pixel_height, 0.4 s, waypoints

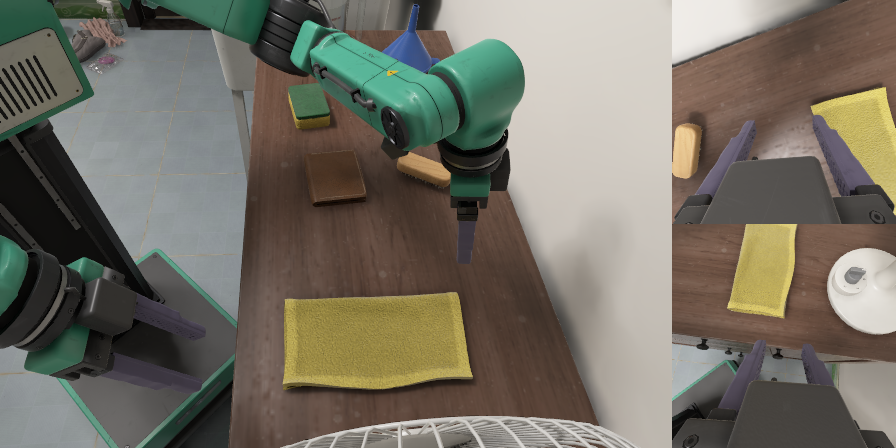R -126 429 151, 53 85 5, 11 -1 -99, 42. L 190 466 338, 22 97 -1, -17 3 -99, 66. Camera 566, 3 80 59, 100 -4 0

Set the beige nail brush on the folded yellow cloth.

R110349174500500501500 L447164097504522518500
